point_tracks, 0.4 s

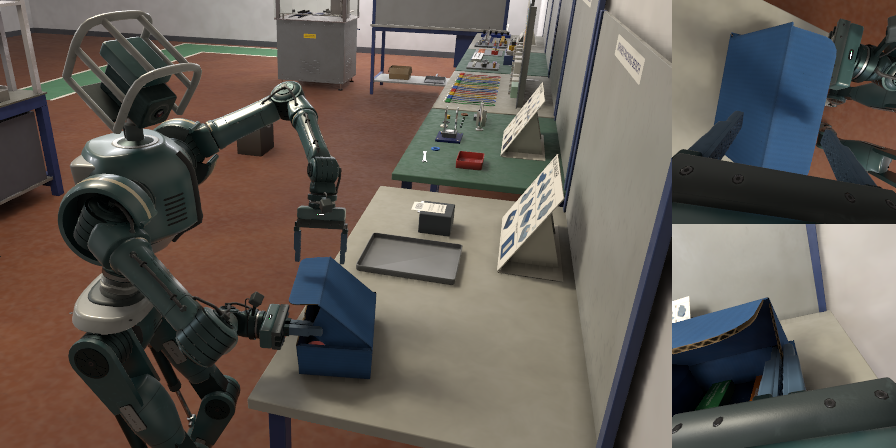R -42 237 1349, 99 6 -9, -11 44 -89, 2. L -38 80 1432, -4 99 12, -99 -5 9, 96. Base. Camera 903, 1 -91 -42
0: (263.9, 324.1, 1.360)
1: (317.0, 325.5, 1.358)
2: (315.6, 331.3, 1.339)
10: (320.9, 206.6, 1.418)
11: (295.0, 255.3, 1.437)
12: (343.2, 258.1, 1.427)
base: (0.000, 0.000, 0.000)

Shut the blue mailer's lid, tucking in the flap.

0: (263.8, 324.0, 1.360)
1: (316.9, 326.1, 1.358)
2: (315.6, 331.5, 1.340)
10: (321.1, 207.2, 1.414)
11: (295.4, 256.1, 1.434)
12: (343.7, 258.6, 1.424)
